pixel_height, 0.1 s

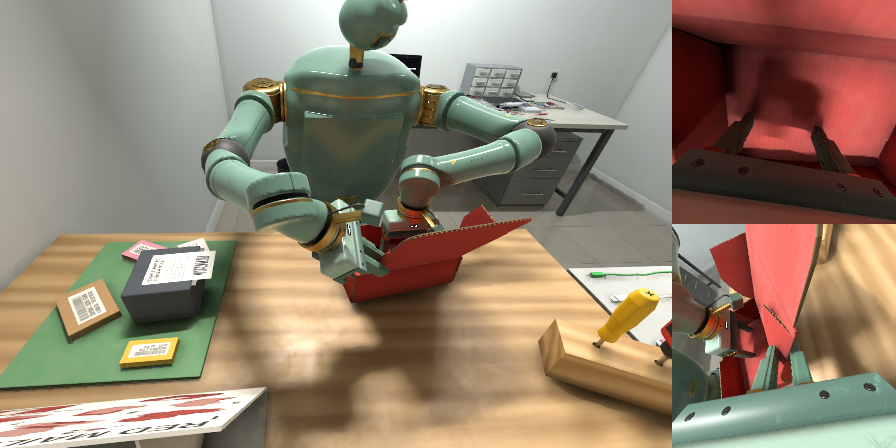R 89 346 369, 70 67 24, 9 26 -96, 17. L 183 483 540, 0 100 -2, -99 0 -16, 80. Base. Camera 498, 3 59 81, 100 -5 0

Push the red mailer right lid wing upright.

R382268140500500500496 L400258006500501500501
